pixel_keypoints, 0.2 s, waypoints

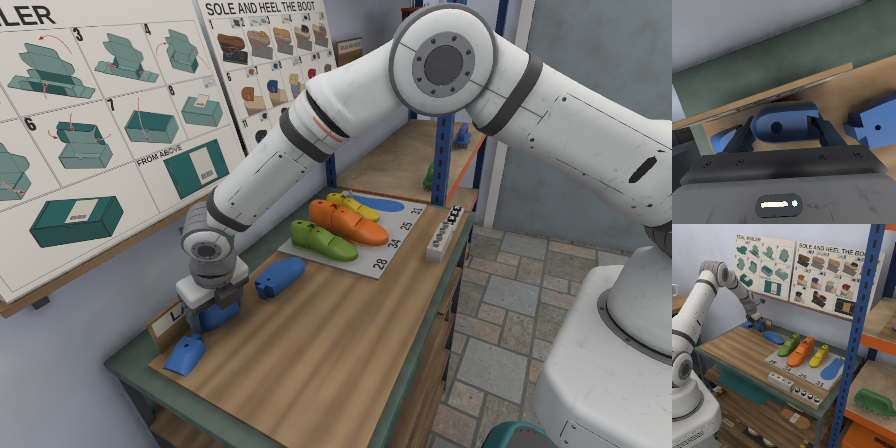R -226 168 665, -19 70 68, 67 -42 61, 78. Base. Camera 501, -7 -86 -51

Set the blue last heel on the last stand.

R377573500367643519393617482 B500500500
